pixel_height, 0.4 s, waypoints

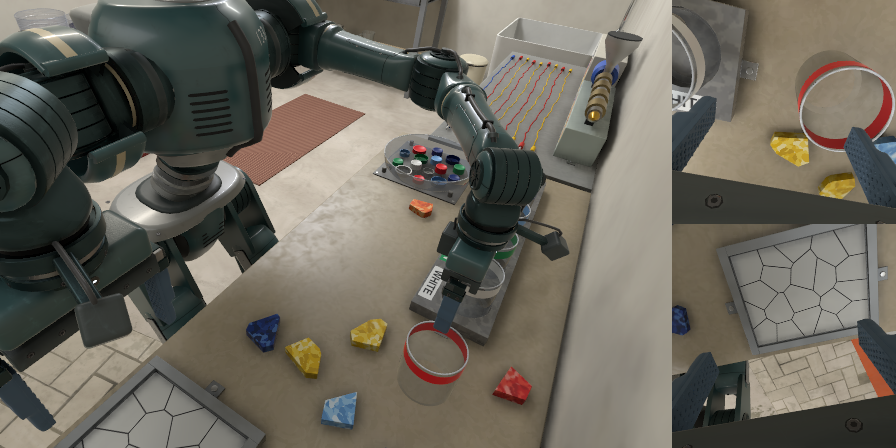R -177 329 198, 0 100 0, -52 0 -85, 110. L 206 445 384, 0 100 0, -52 0 -85, 102. Base. Camera 585, 5 64 77, 100 -7 0

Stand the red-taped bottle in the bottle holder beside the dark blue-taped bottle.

R107355256500501500500 L438324134500500500500 B499500500
